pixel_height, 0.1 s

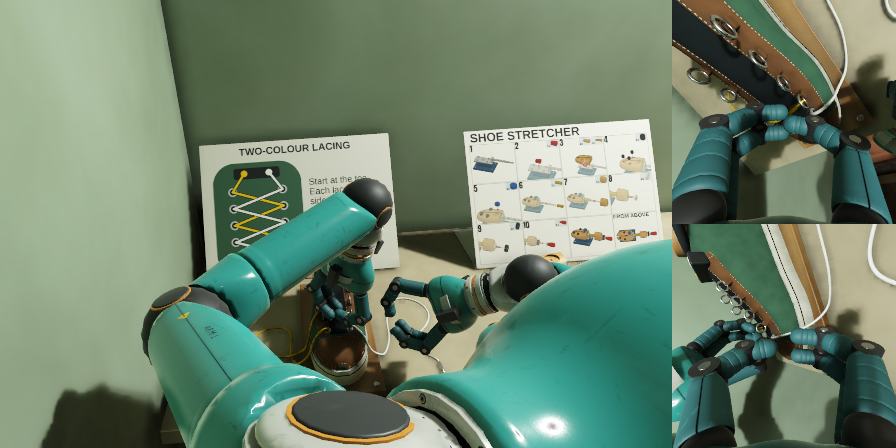R 62 524 714, -80 50 34, 43 86 -25, 13, tips 0 -15 130, 12 14 130, -12 14 130. L -27 520 731, -23 94 23, 73 33 -60, 0, tips 0 8 129, 12 -5 131, -12 -2 130. Base. Camera 613, -2 44 90, 100 5 0

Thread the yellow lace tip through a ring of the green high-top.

R381316084501498500501t500500500i500500500m500500500 L337315092500500500500t500498498i500503498m500501499 B500500500
